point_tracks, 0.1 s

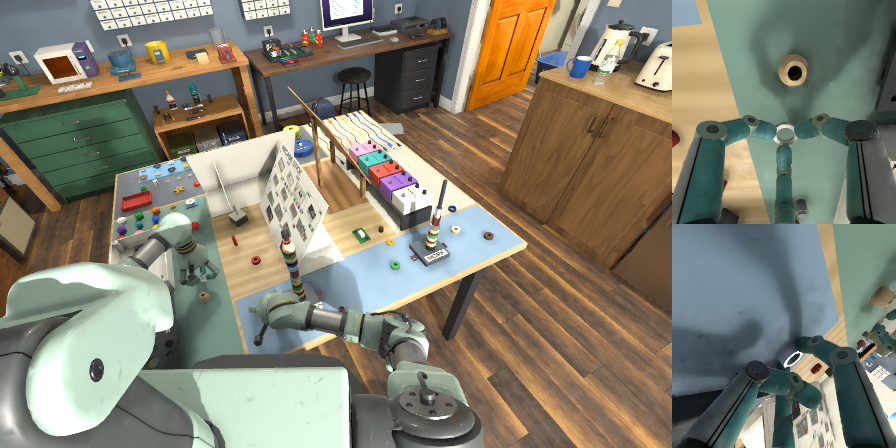R -214 256 970, -38 20 90, -52 -85 -3, 33, tips 0 28 102, 21 11 148, -19 10 147. L -433 176 1037, 5 71 70, -64 56 -53, 23, tips 0 21 132, 15 -9 132, -17 -10 133. Base. Camera 857, -5 -71 -70
0: (273.6, 308.0, 0.862)
1: (270.1, 313.6, 0.971)
2: (261.0, 299.0, 0.969)
3: (0.000, 0.028, 0.102)
4: (0.021, 0.011, 0.148)
5: (-0.019, 0.010, 0.147)
10: (189.6, 252.9, 0.953)
11: (197.7, 280.8, 1.026)
12: (208.9, 272.2, 1.048)
13: (0.000, 0.021, 0.132)
14: (0.015, -0.009, 0.132)
15: (-0.017, -0.010, 0.133)
base: (0.000, 0.000, 0.000)

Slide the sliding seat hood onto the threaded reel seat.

0: (273.7, 308.2, 0.862)
1: (268.9, 311.7, 0.971)
2: (262.4, 301.2, 0.970)
3: (0.000, 0.028, 0.103)
4: (0.010, 0.010, 0.144)
5: (-0.009, 0.009, 0.144)
10: (189.6, 252.9, 0.953)
11: (199.6, 279.3, 1.029)
12: (207.0, 273.7, 1.044)
13: (0.000, 0.016, 0.130)
14: (0.009, -0.005, 0.128)
15: (-0.010, -0.006, 0.128)
